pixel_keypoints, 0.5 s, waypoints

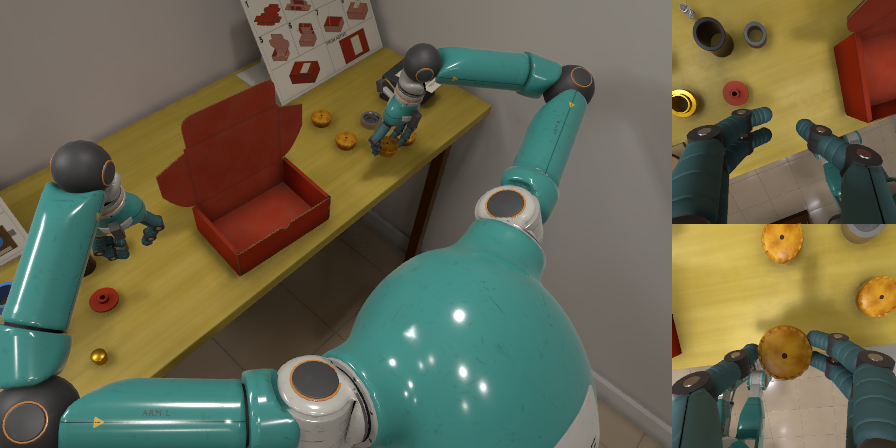R 115 -181 1171, -21 53 82, 75 -46 48, 45, tips 0 -32 145, 12 30 146, -12 30 146. L -340 32 868, -7 44 89, 92 -32 23, 23, tips 0 21 145, 12 -19 146, -12 -19 146. Base. Camera 883, 5 -63 -78

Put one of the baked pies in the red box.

R528336436505402444522389439t500503499i500498500m500497500 L276478500312520501283534500t500500500i500500500m500500500 B500500500
